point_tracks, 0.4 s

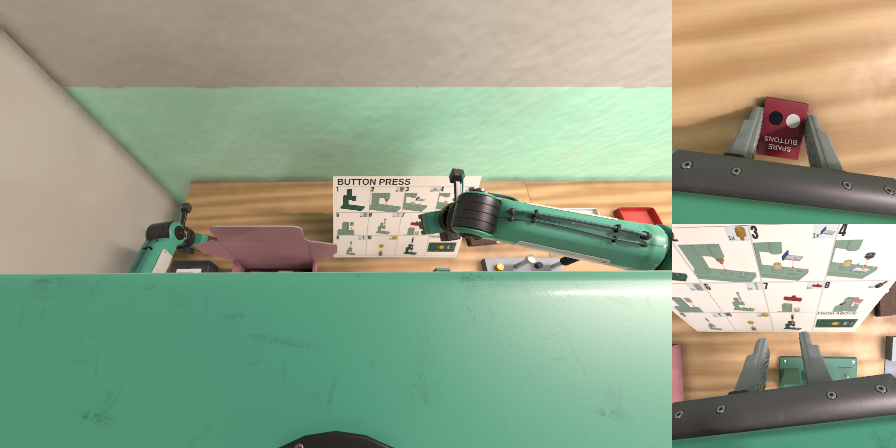R 243 -1 717, -5 7 100, 99 -15 6, 32. L -448 61 967, 8 15 99, 96 25 -12, 43. Base. Camera 1696, 0 -43 -90
0: (451.3, 218.6, 0.598)
1: (419.7, 224.3, 0.715)
2: (439.3, 221.2, 0.719)
10: (184.7, 237.1, 0.849)
11: (214.3, 242.9, 0.963)
12: (197.7, 238.2, 0.971)
base: (0.000, 0.000, 0.000)

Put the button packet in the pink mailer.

0: (451.3, 218.6, 0.597)
1: (419.7, 224.3, 0.715)
2: (439.3, 221.2, 0.719)
10: (176.5, 232.2, 0.812)
11: (208.1, 238.2, 0.926)
12: (192.0, 233.9, 0.934)
